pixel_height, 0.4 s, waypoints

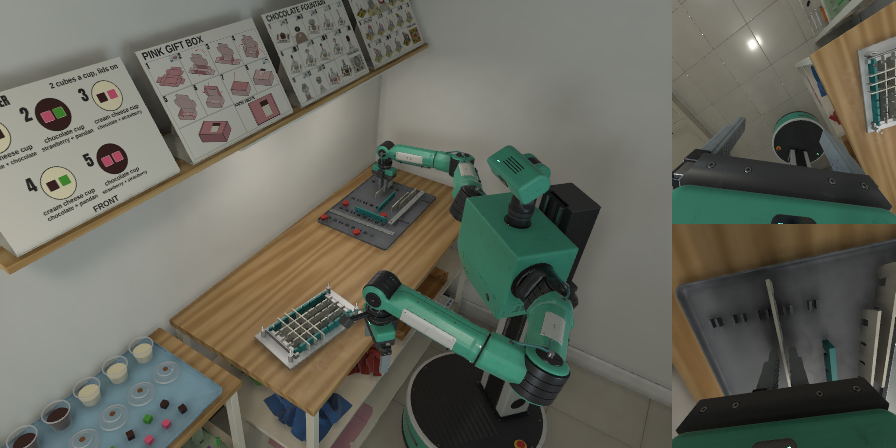R 256 1297 2084, 0 100 0, 82 0 -57, 15. L 124 1009 845, 0 100 0, -25 0 97, 110. Base. Camera 1329, 1 59 81, 100 -2 0

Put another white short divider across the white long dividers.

R382187033500500500485 L375349320500500500500 B500500500
